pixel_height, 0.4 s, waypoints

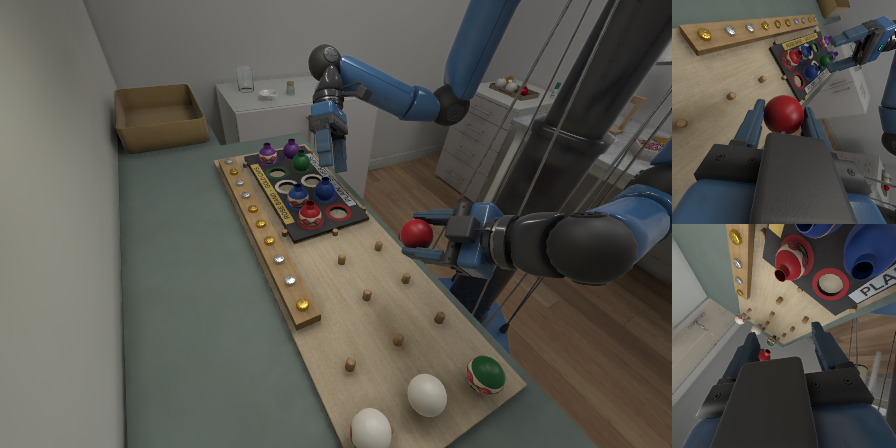R 18 347 590, 13 73 -67, 41 58 71, 75. L 158 339 364, -57 54 61, 32 -54 78, 53. Base. Camera 511, 4 66 75, 100 -7 0

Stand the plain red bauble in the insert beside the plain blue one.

R342172182457494475500 L381209181541504527493 B500500500
